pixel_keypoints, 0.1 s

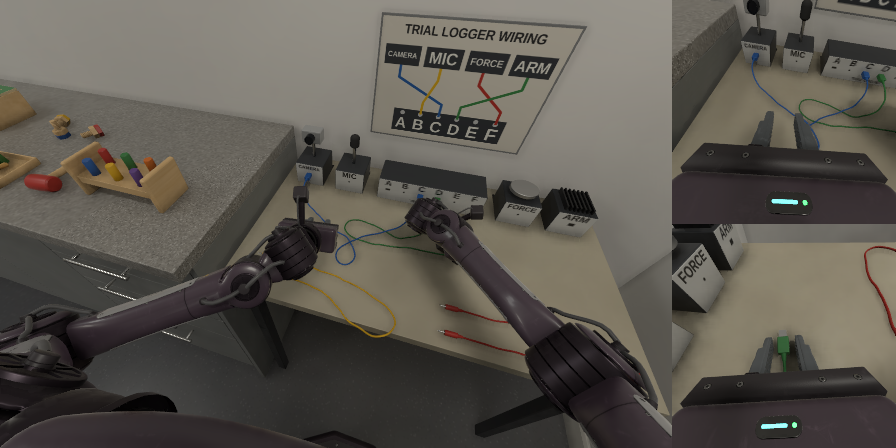R 360 79 713, 79 46 40, -9 73 -67, 31. L -39 -1 648, 15 -23 96, 98 13 -12, 29. Base. Head 17 47. Camera 595, 0 -68 -74

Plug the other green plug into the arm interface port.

R611513500640540485642550515 L469520500492500500472496500 B500500500 E499500
